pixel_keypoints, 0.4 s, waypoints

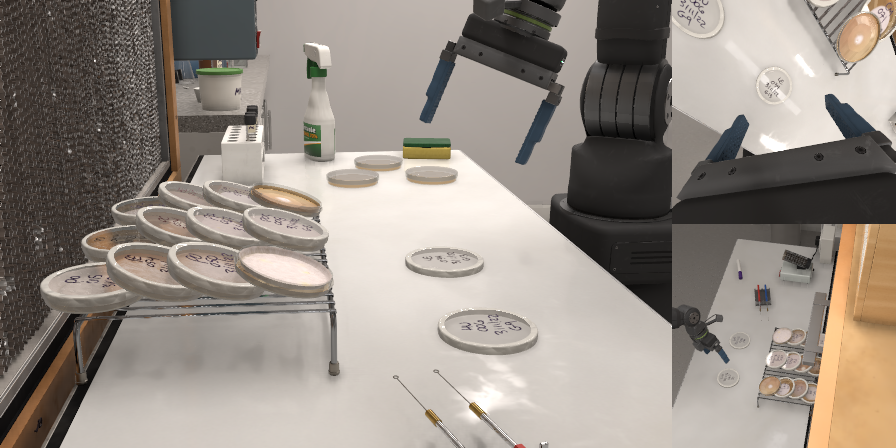R 160 -105 880, -36 90 26, -85 -43 30, 110. Camera 304, -1 -96 -28

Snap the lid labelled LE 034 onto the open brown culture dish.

R658288524662463481591413551
